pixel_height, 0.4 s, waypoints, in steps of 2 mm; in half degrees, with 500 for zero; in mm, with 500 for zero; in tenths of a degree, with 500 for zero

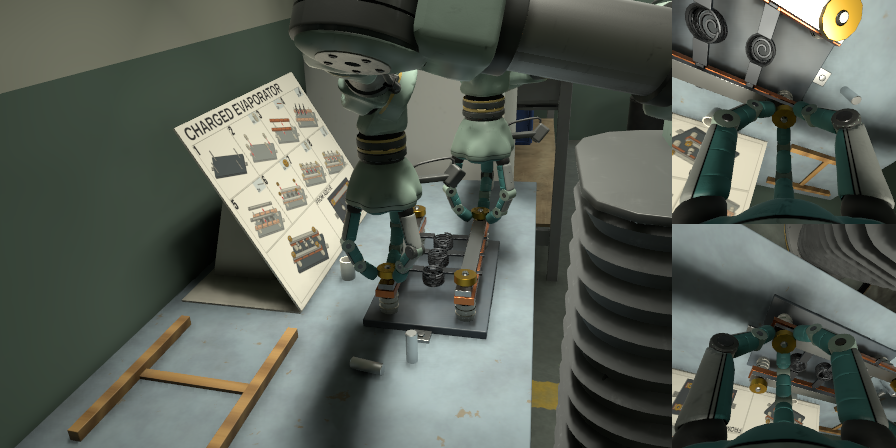R 199 363 863, 0 100 0, -39 0 -92, 26, tips 0 -20 147, 18 11 147, -19 10 147. L 40 362 693, 0 100 0, 60 0 -80, 25, tips 0 21 146, 17 -10 146, -18 -11 146. Base. Camera 1289, -3 39 92, 100 8 0

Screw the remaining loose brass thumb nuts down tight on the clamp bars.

R480209463500404499508t500496499i503501499m497502499 L387264465500402500505t500503499i502499499m498500499 B500500500
